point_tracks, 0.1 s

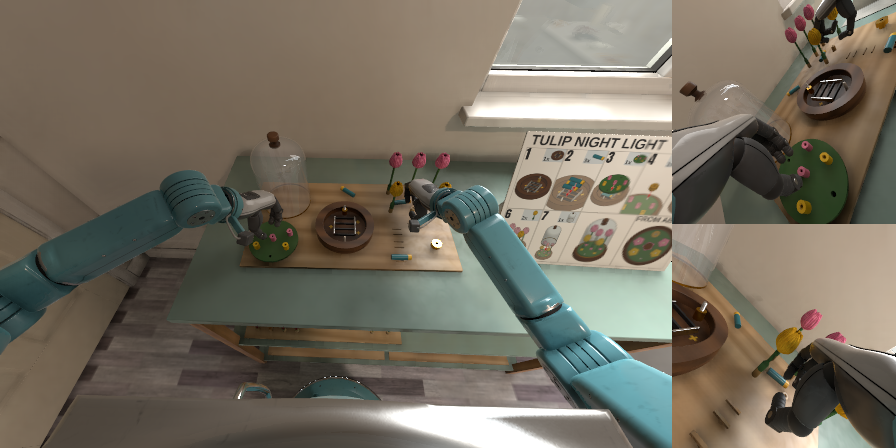R 194 -40 652, -6 41 91, -14 -91 40, 13, tips 17 27 107, 17 66 108, 7 44 74. L -160 9 583, 0 60 80, -44 72 -53, 28, tips 15 -25 124, 23 -68 125, 6 -68 125. Base. Camera 548, 0 -59 -81
0: (426.1, 183.0, 0.543)
1: (409.6, 213.6, 0.646)
2: (406.5, 202.6, 0.659)
3: (0.017, 0.027, 0.107)
4: (0.017, 0.066, 0.108)
5: (0.007, 0.044, 0.074)
10: (254.3, 191.4, 0.486)
11: (261.7, 234.3, 0.570)
12: (273.5, 219.6, 0.595)
13: (0.015, -0.025, 0.124)
14: (0.023, -0.068, 0.125)
15: (0.006, -0.068, 0.125)
base: (0.000, 0.000, 0.000)

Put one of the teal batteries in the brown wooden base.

0: (422.5, 180.5, 0.561)
1: (407.8, 211.0, 0.664)
2: (404.5, 200.5, 0.677)
4: (0.017, 0.067, 0.108)
10: (254.3, 191.5, 0.486)
11: (261.6, 234.4, 0.570)
12: (273.5, 219.6, 0.595)
13: (0.015, -0.025, 0.125)
